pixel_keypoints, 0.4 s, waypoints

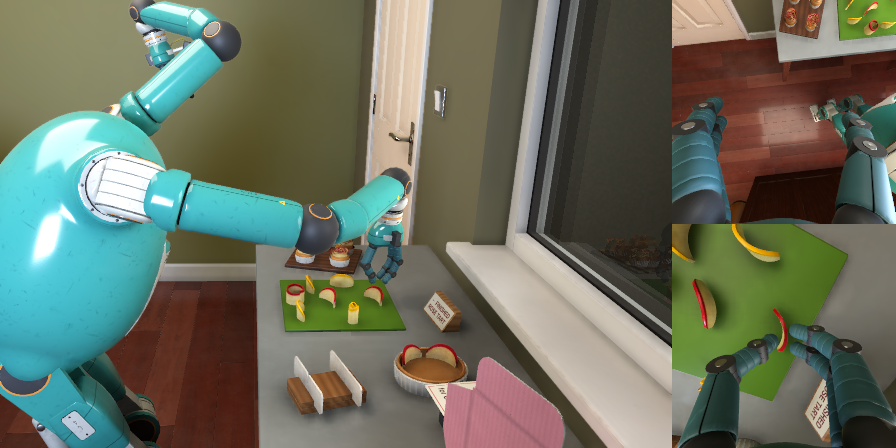R 99 122 1508, -13 90 42, 83 -13 54, 12, tips 0 -15 145, 12 14 147, -12 14 147. L -421 -340 1731, 33 90 28, -3 30 -95, 126, tips 0 75 145, 12 -74 147, -12 -74 147. Base. Camera 634, 5 -95 -30

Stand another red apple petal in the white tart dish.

R549525506534594505547590507t500500500i500500500m500500500 L326245500 B500500500
